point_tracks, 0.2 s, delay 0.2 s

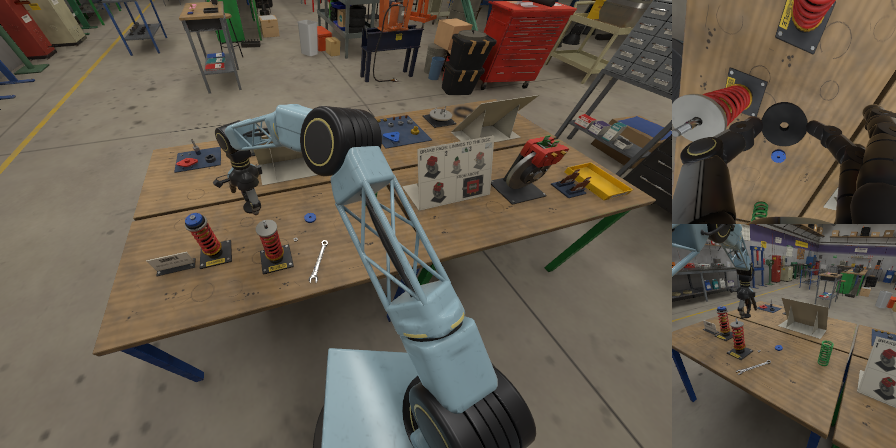R -329 -80 982, -6 67 74, -57 -63 53, 59, tips 0 -41 176, 30 108 169, 0 41 178, -30 108 170. Camera 935, 0 -65 -76
0: (243.6, 177.5, 0.894)
1: (254.0, 208.5, 0.961)
2: (246.0, 196.4, 1.003)
3: (0.000, -0.041, 0.176)
4: (0.030, 0.108, 0.169)
5: (0.000, 0.041, 0.178)
6: (-0.030, 0.108, 0.170)

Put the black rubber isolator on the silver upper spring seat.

0: (250.2, 172.8, 0.838)
1: (262.8, 204.1, 0.912)
2: (250.9, 196.5, 0.938)
3: (0.000, -0.036, 0.175)
5: (0.000, 0.033, 0.177)
6: (-0.030, 0.107, 0.170)
